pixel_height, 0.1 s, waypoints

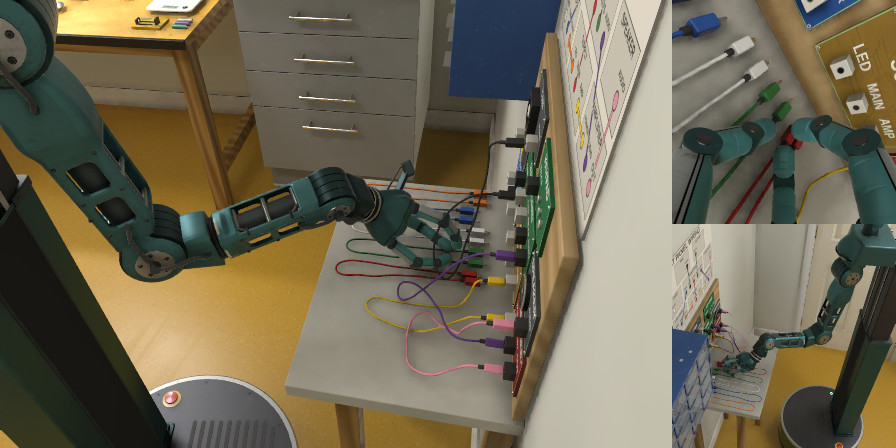R 143 707 664, 83 53 -18, 8 -42 -90, 16, tips 0 -17 153, 14 8 153, -14 8 152. Camera 746, -4 69 72, 100 6 0

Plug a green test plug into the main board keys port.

R458253025501500500501t500500500i500500500m500500501
